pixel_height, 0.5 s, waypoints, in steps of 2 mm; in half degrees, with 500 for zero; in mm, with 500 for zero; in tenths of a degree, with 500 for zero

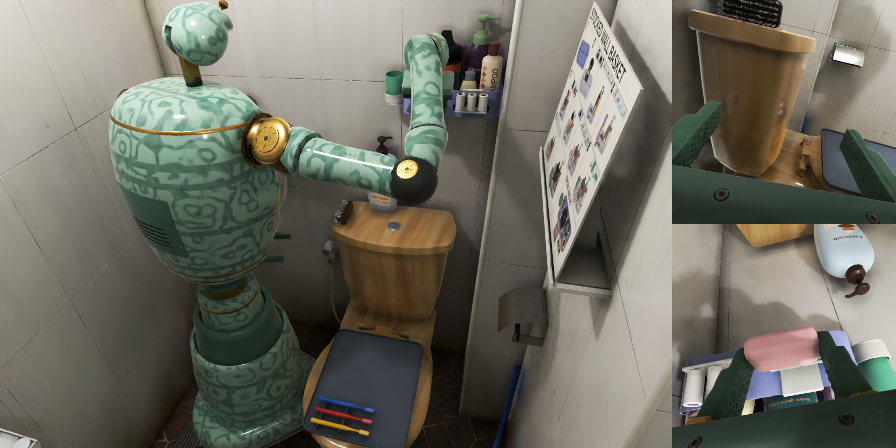R 197 481 1107, 16 81 57, -96 0 27, 57. L -250 992 1219, 99 0 -12, -12 2 -99, 106. Base. Camera 1228, -4 60 80, 100 7 0

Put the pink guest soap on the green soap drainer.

R428092384501501499490 L283246118500500500500
